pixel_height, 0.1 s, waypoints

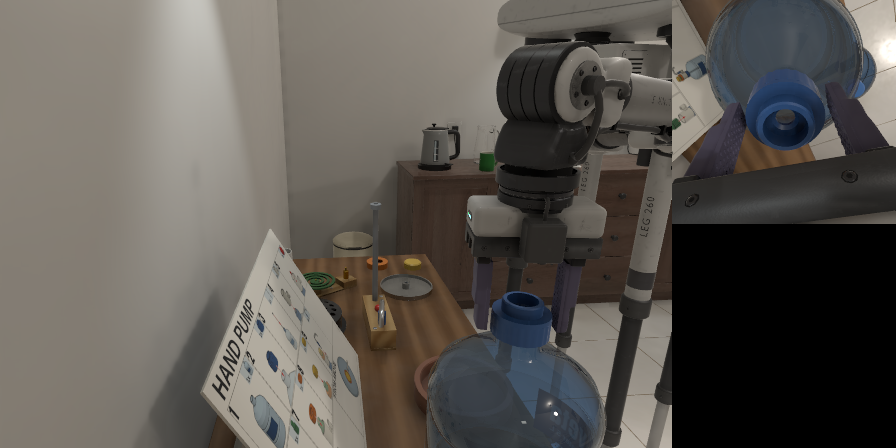R 182 229 393, 1 100 1, 99 -1 -12, 65. Base. Camera 504, -1 31 95, 100 2 0

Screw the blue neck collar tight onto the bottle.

R518315276499396499500 B500500500
